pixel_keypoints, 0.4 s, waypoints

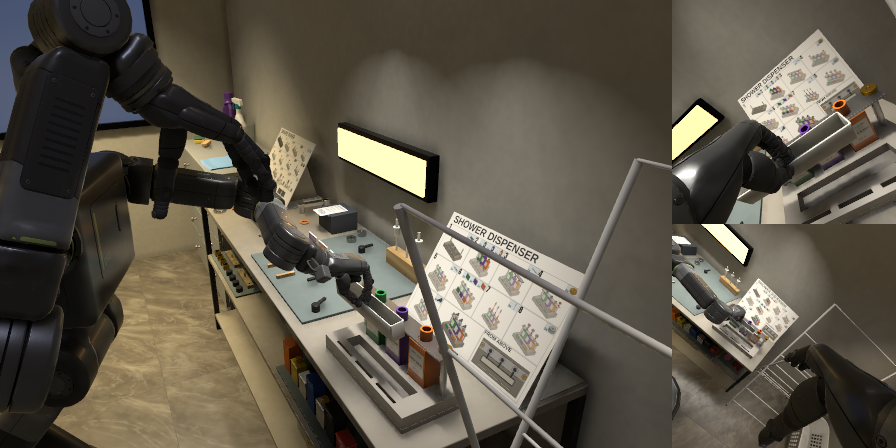R -147 -30 589, 2 93 37, 84 -22 50, 96, tips 15 -12 123, 21 106 124, 4 106 125, -13 107 122, -28 104 102. L 54 163 1077, 28 83 49, -84 46 -30, 0, tips 15 -39 124, 24 -52 125, 6 -52 125, -10 -43 56, -22 -42 50. Base. Camera 736, -2 -93 -37

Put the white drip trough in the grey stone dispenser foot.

R362304500325476500420447500t500500500 L520608486531676487539668487t503482493i497509496m499510494r500501500l501501500 B500500500
